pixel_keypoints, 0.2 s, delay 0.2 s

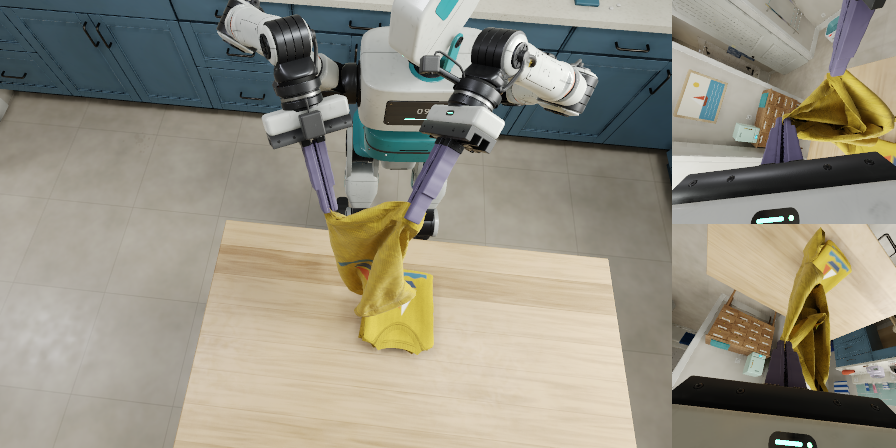R -13 -34 720, 22 89 40, 94 -31 16, 2. L 115 -16 639, -45 88 12, -30 -28 91, 2. Base. Camera 1155, 0 -40 -92

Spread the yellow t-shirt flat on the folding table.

R474365500486470501496466499 L614374500573481497578484503
